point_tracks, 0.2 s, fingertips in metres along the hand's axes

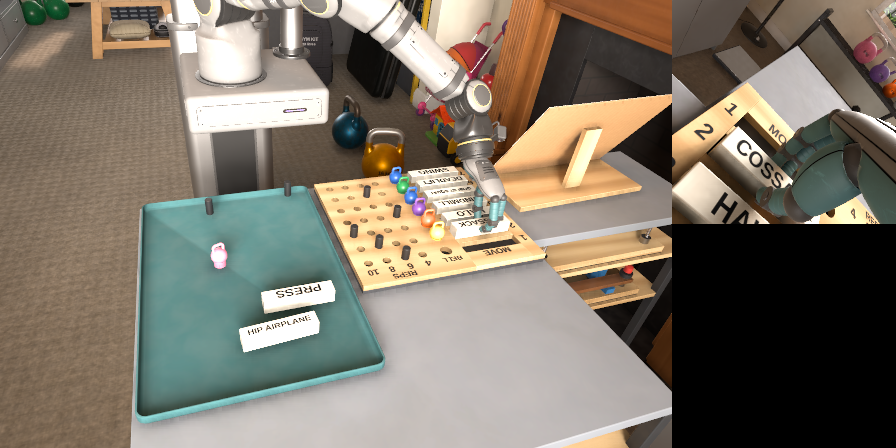R 268 -6 882, -4 82 58, 28 56 -78, 19, tips 13 23 104, 17 55 105, 4 55 105. Base. Camera 548, 5 -80 -60
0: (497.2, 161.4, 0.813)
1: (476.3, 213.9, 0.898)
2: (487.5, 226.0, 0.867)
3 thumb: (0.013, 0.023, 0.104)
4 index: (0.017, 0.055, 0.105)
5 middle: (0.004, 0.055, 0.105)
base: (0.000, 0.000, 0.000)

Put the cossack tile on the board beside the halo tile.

0: (497.4, 162.2, 0.813)
1: (478.6, 216.8, 0.892)
2: (485.5, 224.3, 0.873)
3 thumb: (0.014, 0.036, 0.101)
4 index: (0.018, 0.047, 0.103)
5 middle: (0.003, 0.051, 0.104)
